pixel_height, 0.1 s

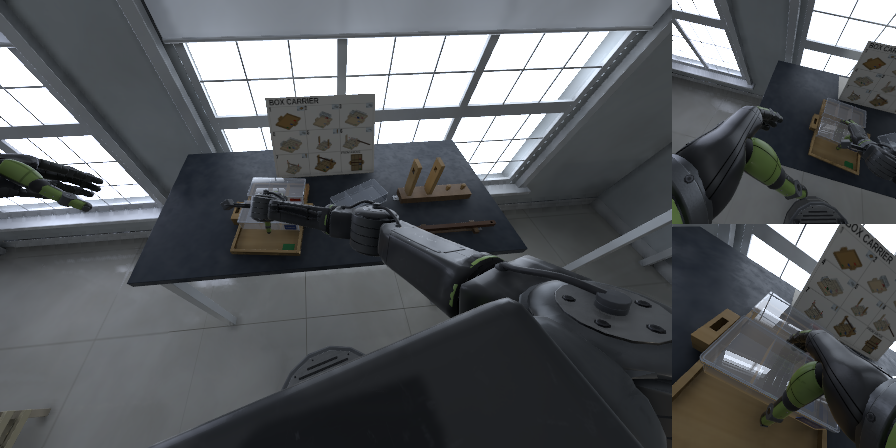R -226 620 496, -14 99 9, -1 -9 100, 96, tips 15 -18 121, 21 113 121, 4 109 124, -13 111 120, -28 109 99. L -457 302 293, 59 79 14, 58 -30 -76, 96, tips 15 14 122, 21 -108 123, 4 -109 125, -13 -109 120, -28 -107 101. Base. Camera 661, 0 81 59, 100 0 0

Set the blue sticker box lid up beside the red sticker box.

R270212048506500499500t500501500i500498501m501502499r500500500l500500500 L089192358t500501500i500499500r500501501l499499499 B500500500
